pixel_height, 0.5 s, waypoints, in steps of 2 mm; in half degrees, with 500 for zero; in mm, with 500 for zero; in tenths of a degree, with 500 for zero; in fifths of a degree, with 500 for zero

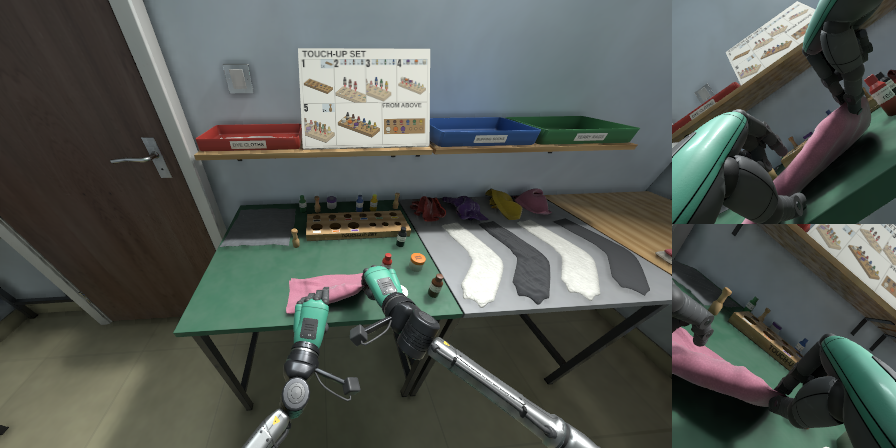R 79 492 392, -15 82 55, -22 -57 79, 0, tips 16 39 125, 16 52 126, 6 45 63, -10 43 56, -22 41 51. L -29 517 356, 12 57 81, -8 82 -56, 29, tips 15 -17 125, 15 -77 125, 6 -44 74, -10 -40 66, -22 -39 60. Base. Head 0 28. Camera 1296, 0 59 81, 100 0 0

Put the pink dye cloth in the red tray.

R364284402t502521492i504481493m500500500r500499500l501498502 L324293390500500500501t500500500i500500500m500500500r500500500l500500500 B500499500
